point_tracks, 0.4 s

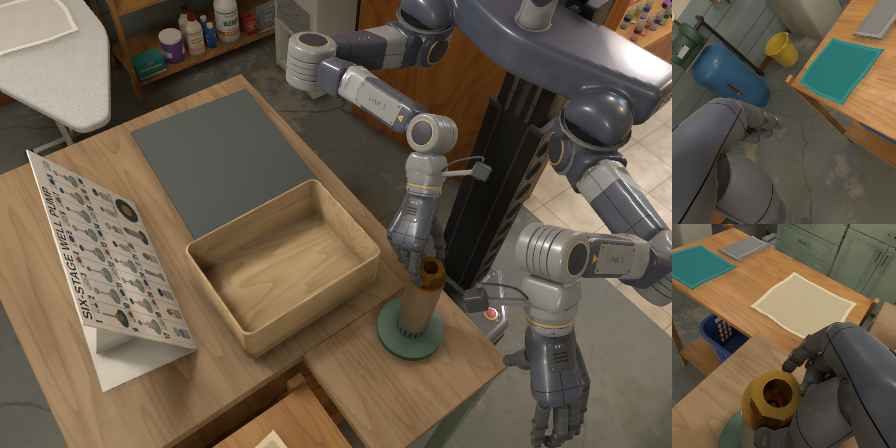R 166 77 1031, 30 74 60, -60 63 -49, 38, tips 15 10 125, 15 83 125, 6 43 74, -10 41 66, -22 39 59. L 267 248 817, -4 58 82, -21 -80 56, 96, tips 15 12 123, 21 -106 124, 4 -106 125, -13 -107 122, -28 -104 102. Base. Camera 1126, 5 -58 -81
0: (413.8, 215.9, 0.958)
1: (436.5, 255.5, 1.045)
2: (419.5, 277.3, 1.016)
3: (0.015, 0.010, 0.125)
4: (0.015, 0.083, 0.125)
5: (0.006, 0.043, 0.074)
6: (-0.010, 0.041, 0.066)
7: (-0.022, 0.039, 0.059)
10: (553.6, 366.2, 0.719)
11: (508.4, 359.6, 0.849)
12: (540.5, 439.3, 0.785)
13: (0.015, 0.012, 0.123)
14: (0.021, -0.106, 0.124)
15: (0.004, -0.106, 0.125)
16: (-0.013, -0.107, 0.122)
17: (-0.028, -0.104, 0.102)
base: (0.000, 0.000, 0.000)

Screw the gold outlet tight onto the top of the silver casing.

0: (408.1, 228.5, 0.943)
1: (427.9, 253.4, 1.047)
2: (427.1, 281.2, 1.013)
3: (0.016, 0.009, 0.125)
7: (-0.022, 0.040, 0.060)
10: (553.4, 366.2, 0.719)
11: (508.4, 359.7, 0.850)
12: (540.4, 439.4, 0.785)
base: (0.000, 0.000, -0.001)
